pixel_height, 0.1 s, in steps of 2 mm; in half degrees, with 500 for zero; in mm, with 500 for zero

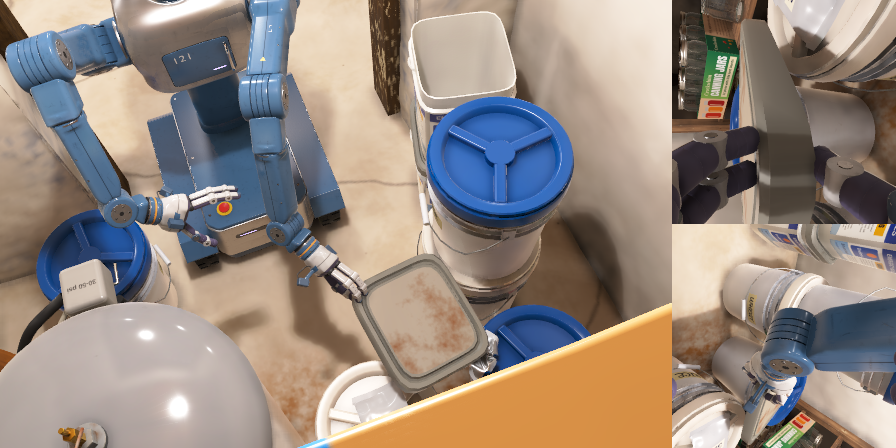R -386 1331 741, 78 60 18, 48 -76 44, 126, tips 0 -75 146, 12 74 147, -12 74 147. L -96 1517 618, 67 46 -58, -42 88 21, 26, tips 0 21 145, 12 -21 146, -12 -22 146. Camera 2024, -8 88 47, 100 9 0

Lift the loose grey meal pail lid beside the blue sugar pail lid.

R221217347t500500500i500500500m500500500 L355294255498499498485t500465479i500522493m500524492
